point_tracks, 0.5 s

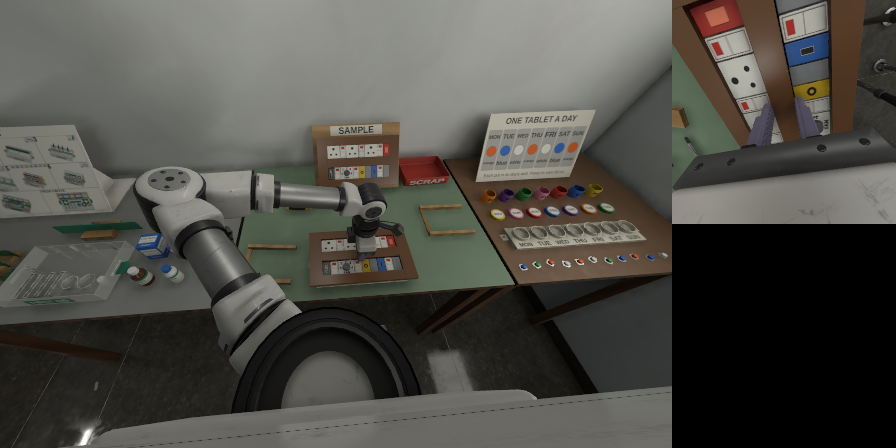R 74 86 679, 0 61 79, 8 79 -61, 30. Base. Head -4 53. Camera 648, 0 -61 -79
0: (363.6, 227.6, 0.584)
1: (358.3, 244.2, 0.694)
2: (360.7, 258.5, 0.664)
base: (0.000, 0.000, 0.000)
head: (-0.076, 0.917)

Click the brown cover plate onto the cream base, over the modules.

0: (363.5, 228.3, 0.587)
1: (357.9, 242.7, 0.702)
2: (361.0, 261.3, 0.662)
head: (-0.079, 0.917)
